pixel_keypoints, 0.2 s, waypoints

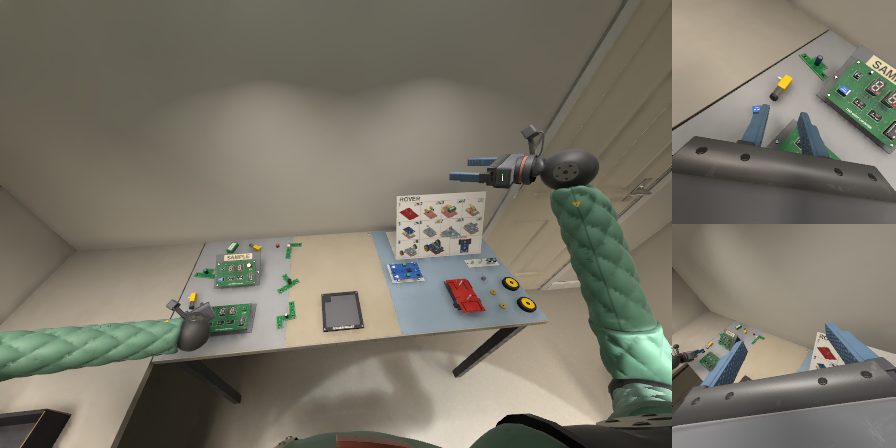R 362 -156 633, -66 -19 73, 72 -46 52, 110. L -506 309 804, -51 2 86, 77 -42 47, 40. Base. Camera 840, 0 -74 -67

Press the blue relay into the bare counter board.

R678418501616428501635406501 L358641515363620506346638500 B500500500
